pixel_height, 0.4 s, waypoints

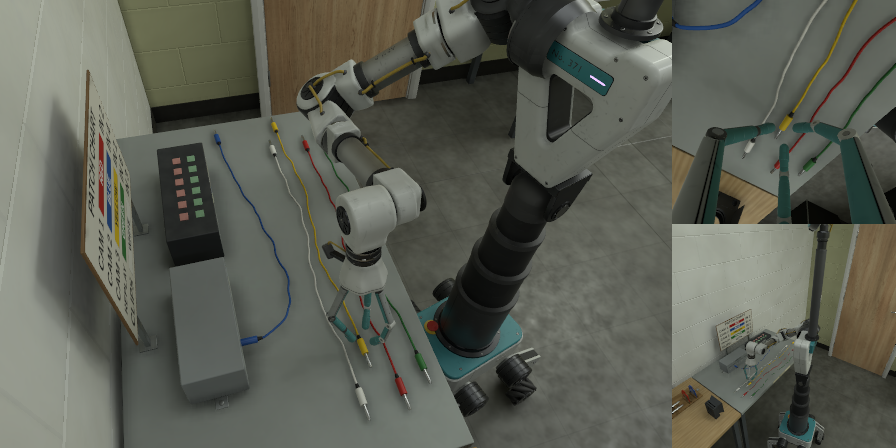R 90 865 442, 8 97 -21, 95 -1 32, 31, tips 0 -22 200, 18 11 199, -19 11 200. Base. Camera 920, 3 77 64, 100 -4 0

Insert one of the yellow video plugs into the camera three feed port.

R364342017524500509499i500500500m500500500 B500500500
